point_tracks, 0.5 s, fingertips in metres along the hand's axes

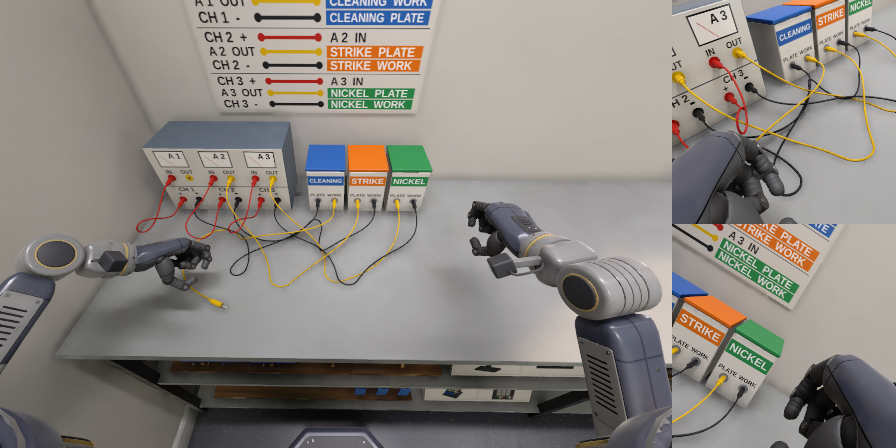R 274 19 542, -15 26 95, 0 -96 27, 10, tips 18 29 106, 17 65 108, 6 43 74, -10 40 66, -22 40 59. L -294 113 587, 43 69 58, -35 72 -59, 10, tips 17 -29 106, 18 -65 108, 7 -44 74, -10 -40 66, -21 -39 60. Base. Head 0 46. Camera 582, 0 -70 -72
0: (516.9, 215.4, 0.428)
1: (470.6, 239.8, 0.538)
2: (468.6, 225.4, 0.546)
3 thumb: (0.018, 0.029, 0.106)
4 index: (0.017, 0.065, 0.108)
5 middle: (0.006, 0.043, 0.074)
6 ring: (-0.010, 0.040, 0.066)
7 little: (-0.022, 0.040, 0.059)
10: (156.6, 238.7, 0.517)
11: (196.8, 280.3, 0.578)
12: (205.8, 268.7, 0.596)
13 thumb: (0.017, -0.029, 0.106)
14 index: (0.018, -0.065, 0.108)
15 middle: (0.007, -0.044, 0.074)
16 ring: (-0.010, -0.040, 0.066)
17 little: (-0.021, -0.039, 0.060)
base: (0.000, 0.000, 0.000)
head: (-0.001, 0.799)

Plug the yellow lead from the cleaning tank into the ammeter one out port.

0: (517.0, 215.5, 0.427)
1: (470.7, 239.9, 0.538)
2: (468.7, 225.4, 0.546)
5 middle: (0.006, 0.044, 0.073)
6 ring: (-0.010, 0.041, 0.066)
7 little: (-0.021, 0.040, 0.059)
10: (161.6, 253.5, 0.551)
11: (196.6, 295.5, 0.600)
12: (206.3, 284.8, 0.619)
16 ring: (-0.010, -0.040, 0.065)
17 little: (-0.022, -0.040, 0.059)
head: (-0.001, 0.801)
